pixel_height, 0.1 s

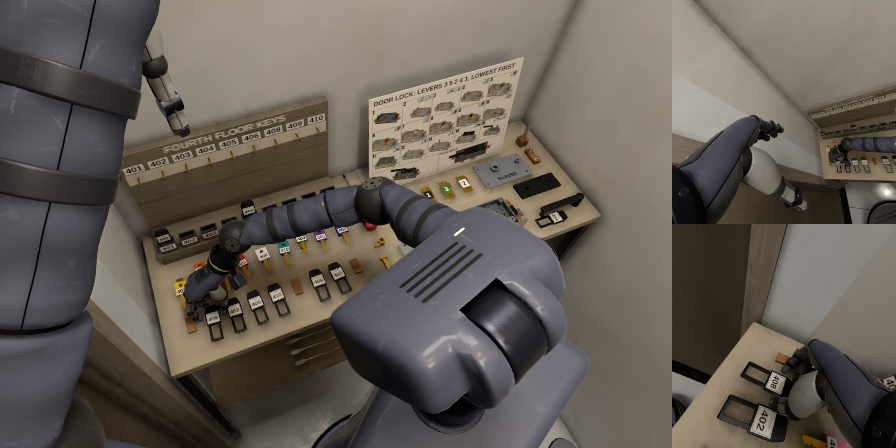R -279 1043 431, 8 97 -24, -95 0 -32, 23, tips 15 21 124, 15 73 125, 6 44 74, -10 40 66, -21 39 59. L -176 300 339, 0 100 0, 73 0 -69, 96, tips 15 12 123, 21 -106 124, 4 -106 125, -13 -107 122, -28 -104 102. Base. Camera 1061, 1 84 55, 100 -1 0

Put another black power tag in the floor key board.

R210314015t500500500i500500500m500500500r500500500l501500500 L139090762 B500500500
